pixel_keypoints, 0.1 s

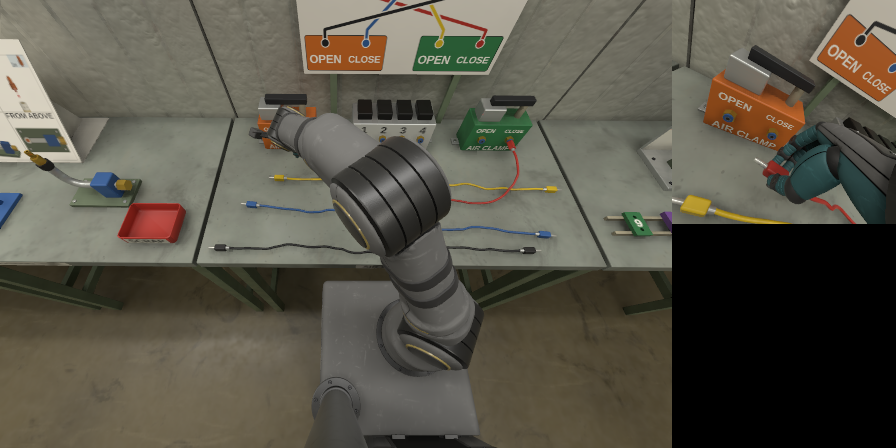R -97 -191 703, -20 39 90, 36 -82 44, 10, tips 12 29 103, 19 50 105, 3 52 105. Base. Head 0 62. Camera 618, 0 -47 -88

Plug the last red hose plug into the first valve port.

R479340487472392496477385489t503519492i498487495m501492497 E500500
